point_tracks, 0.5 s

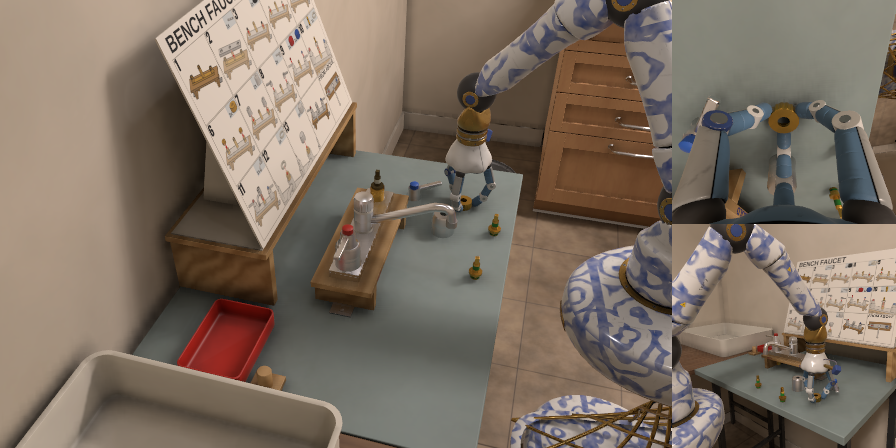R 270 -50 1452, 1 80 61, 48 53 -70, 31, tips 0 -24 146, 21 11 146, -20 11 146. Base. Camera 871, -2 -79 -61
0: (468.6, 150.7, 1.379)
1: (455.4, 193.3, 1.470)
2: (470.1, 205.5, 1.434)
3: (0.000, -0.024, 0.146)
4: (0.021, 0.011, 0.146)
5: (-0.020, 0.011, 0.146)
base: (0.000, 0.000, 0.000)

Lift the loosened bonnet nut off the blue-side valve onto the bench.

0: (468.6, 149.8, 1.378)
1: (454.3, 191.5, 1.472)
2: (471.5, 205.8, 1.430)
3: (0.000, -0.028, 0.146)
4: (0.025, 0.013, 0.146)
5: (-0.024, 0.014, 0.146)
